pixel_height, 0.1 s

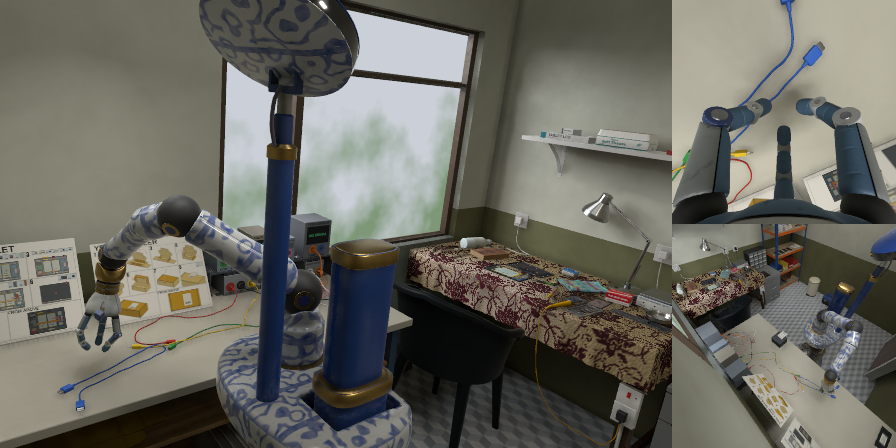R -586 721 1225, -14 98 -15, -96 -10 25, 34, tips 0 -25 147, 21 12 146, -22 13 147. Base. Camera 818, 2 26 97, 100 -9 0

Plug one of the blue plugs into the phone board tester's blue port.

R080351093506485495499t500501500i500500500m500500500 B500500500
